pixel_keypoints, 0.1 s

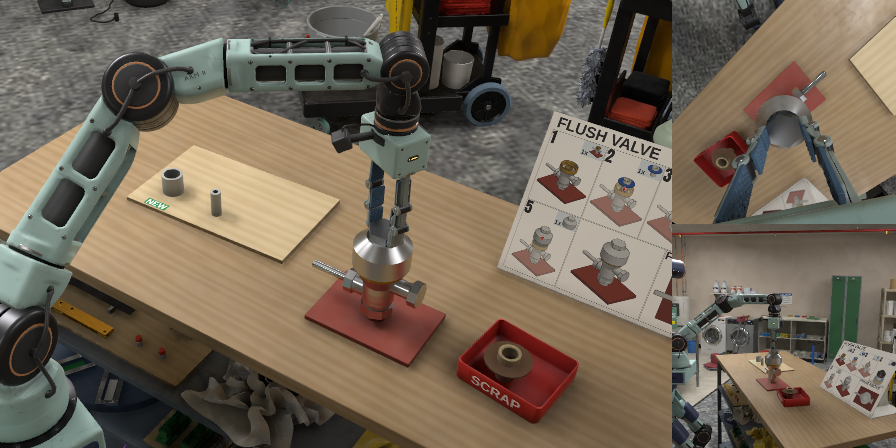R 77 0 1338, -5 78 62, -52 -55 65, 46. Base. Camera 1038, 5 -78 -62

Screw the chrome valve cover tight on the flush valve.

R555404500563521495533476504 B500500500
